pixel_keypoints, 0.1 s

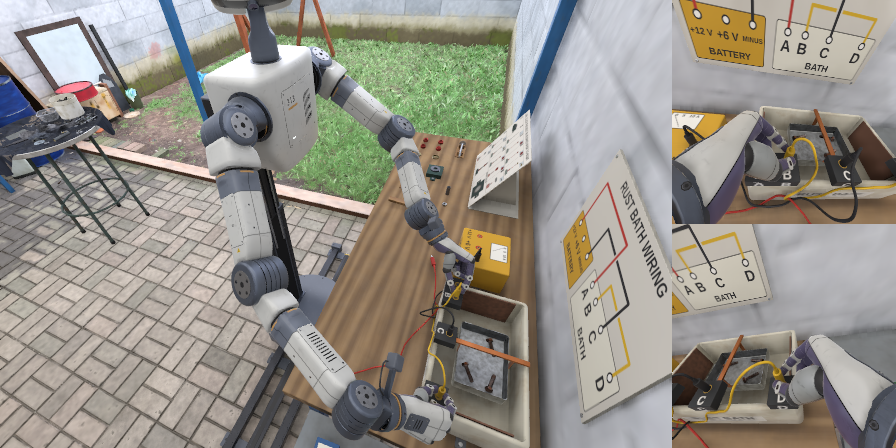R 220 360 660, 49 6 87, 79 40 -47, 1, tips 16 36 124, 16 59 125, 6 45 63, -11 43 56, -22 42 51. L 328 173 839, -6 100 -2, -99 -6 13, 1, tips 16 -35 124, 16 -58 126, 7 -45 63, -10 -43 56, -22 -42 51. Base. Camera 891, -5 -72 -69

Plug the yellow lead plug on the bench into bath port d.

R588795505598750502605757507t502526489i505475489m500500500r501500500l500500500 L622530503617596503622596505t504471487i506529486m500500500r500500500l500500500 B500500500
